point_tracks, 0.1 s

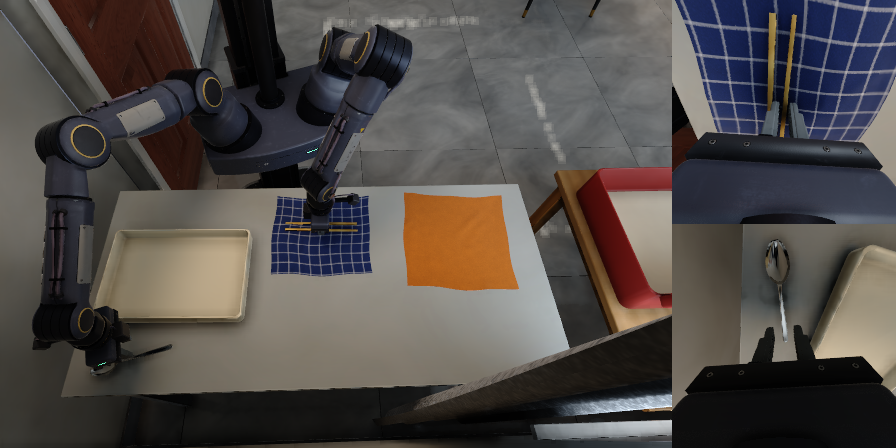R -473 276 859, -1 48 87, -33 -83 46, 27. L -42 11 1103, -1 48 88, -1 88 -48, 13. Base. Camera 986, 1 -48 -88
0: (95.6, 333.4, 0.754)
1: (125.2, 356.2, 0.848)
2: (123.6, 335.7, 0.869)
10: (319.4, 205.2, 0.998)
11: (320.2, 232.0, 1.095)
12: (320.4, 221.9, 1.111)
base: (0.000, 0.000, 0.000)

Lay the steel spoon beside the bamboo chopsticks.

0: (96.6, 334.4, 0.759)
1: (125.9, 356.9, 0.853)
2: (124.3, 336.5, 0.875)
10: (319.2, 203.9, 0.992)
11: (320.0, 230.9, 1.090)
12: (320.3, 220.7, 1.105)
